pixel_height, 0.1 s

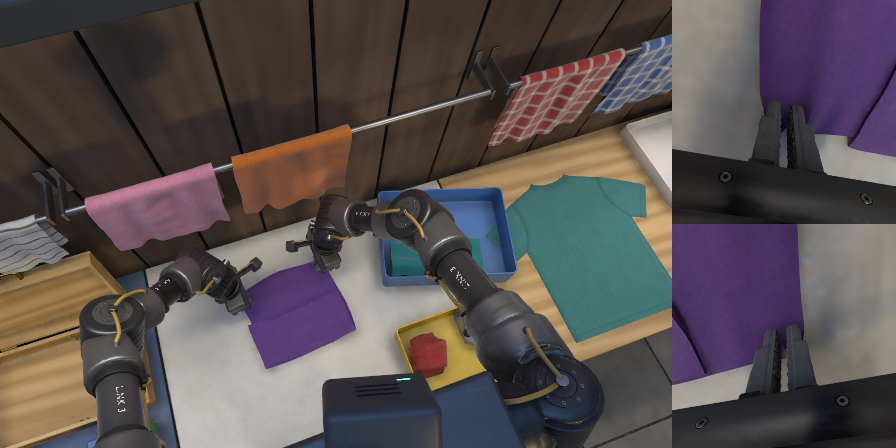R -41 1264 459, -16 99 -7, -41 0 91, 8. L -231 1264 367, 15 98 8, 41 1 -91, 8. Camera 1284, 0 91 42, 100 0 0

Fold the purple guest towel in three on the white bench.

R319264036503500501498 L244297034502499501497
